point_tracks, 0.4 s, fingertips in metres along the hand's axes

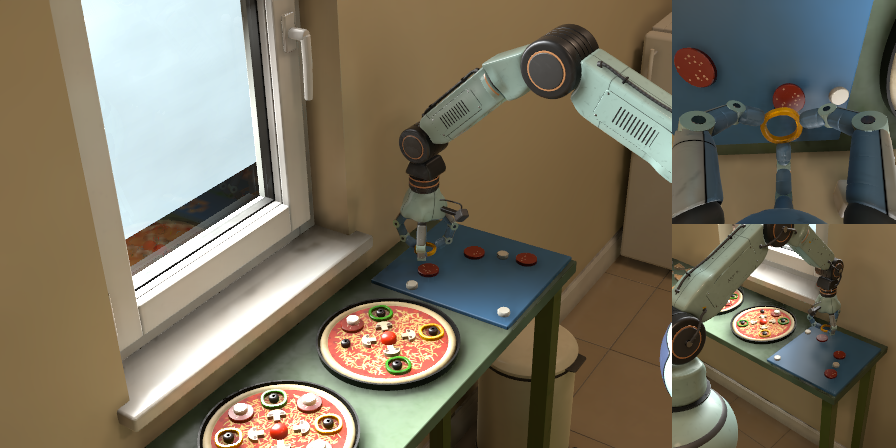R 180 55 1984, 4 86 51, -94 21 -28, 41, tips 0 -32 133, 24 13 132, -24 13 132. Base. Camera 1097, -5 -87 -50
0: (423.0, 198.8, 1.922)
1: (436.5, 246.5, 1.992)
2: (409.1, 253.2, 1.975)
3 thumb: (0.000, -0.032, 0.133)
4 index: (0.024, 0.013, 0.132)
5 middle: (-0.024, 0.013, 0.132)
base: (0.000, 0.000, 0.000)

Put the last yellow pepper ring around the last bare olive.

0: (399.6, 223.8, 1.842)
1: (410.5, 272.7, 1.912)
2: (390.6, 280.0, 1.894)
3 thumb: (0.000, -0.029, 0.132)
4 index: (0.019, 0.011, 0.130)
5 middle: (-0.020, 0.011, 0.131)
